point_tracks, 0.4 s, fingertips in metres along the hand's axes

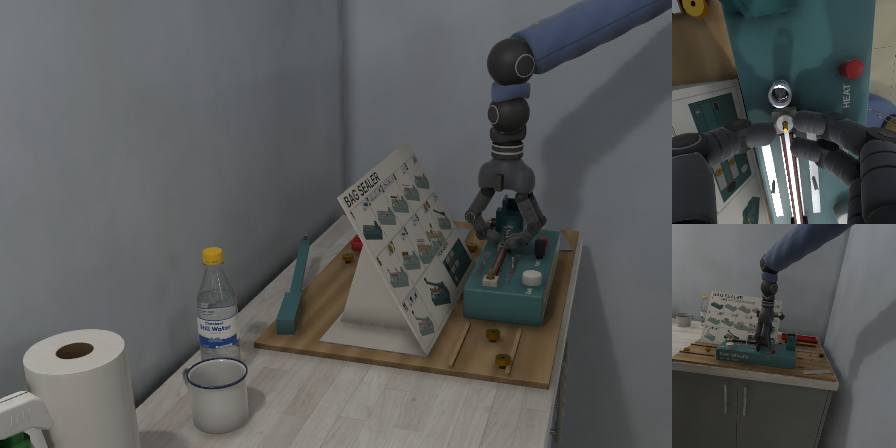R 334 39 1630, 3 95 32, 86 14 -49, 14, tips 0 -19 158, 15 18 160, -15 18 160. Base. Camera 657, -3 -95 -32
0: (504.9, 184.7, 1.591)
1: (494.5, 241.4, 1.638)
2: (511.0, 244.0, 1.621)
3 thumb: (0.000, -0.019, 0.158)
4 index: (0.015, 0.018, 0.160)
5 middle: (-0.015, 0.018, 0.160)
base: (0.000, 0.000, 0.000)

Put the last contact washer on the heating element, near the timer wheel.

0: (508.1, 153.3, 1.604)
1: (496.3, 210.5, 1.650)
2: (515.0, 212.6, 1.634)
3 thumb: (0.000, -0.021, 0.158)
4 index: (0.015, 0.020, 0.160)
5 middle: (-0.015, 0.020, 0.160)
